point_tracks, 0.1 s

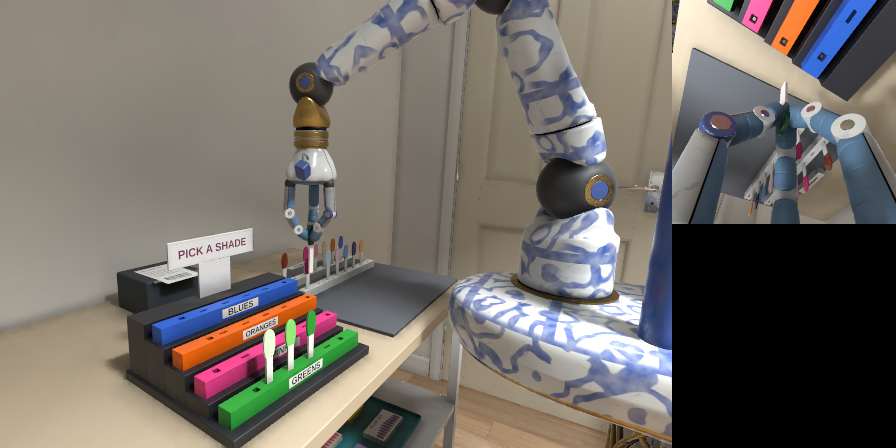R -45 17 718, -1 99 17, -82 -11 56, 0, tips 0 -7 146, 5 6 144, -6 6 144. Base. Camera 325, 3 -98 -18
0: (310.1, 164.3, 0.698)
1: (314.3, 233.2, 0.712)
2: (305.5, 231.8, 0.723)
3: (0.000, -0.007, 0.146)
4: (0.005, 0.006, 0.144)
5: (-0.006, 0.006, 0.144)
base: (0.000, 0.000, 0.000)

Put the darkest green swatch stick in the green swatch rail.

0: (316.7, 171.7, 0.643)
1: (324.2, 246.7, 0.653)
2: (310.2, 244.5, 0.669)
3: (0.000, 0.010, 0.135)
4: (-0.013, -0.007, 0.130)
5: (0.011, -0.006, 0.131)
